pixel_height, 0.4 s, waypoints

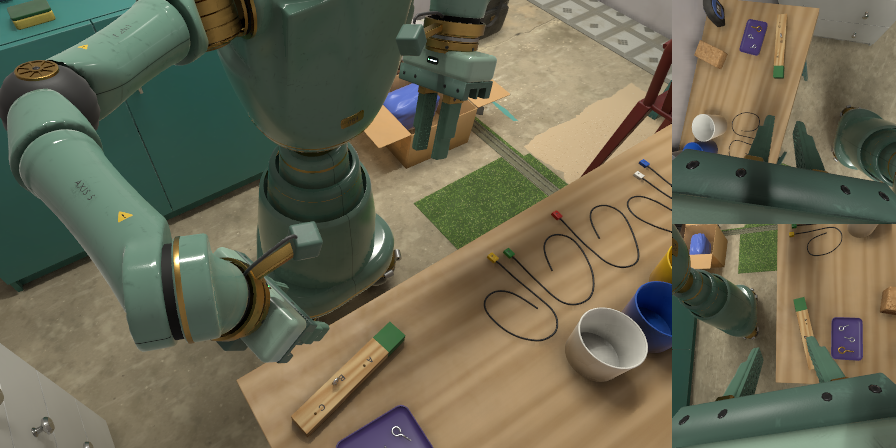R -44 491 249, 35 86 36, 70 1 -71, 58. L 123 440 461, -10 91 -41, -56 29 78, 26. Camera 699, 0 80 60, 100 0 0

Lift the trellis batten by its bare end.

R301344112500500500500 L419193160500500500500
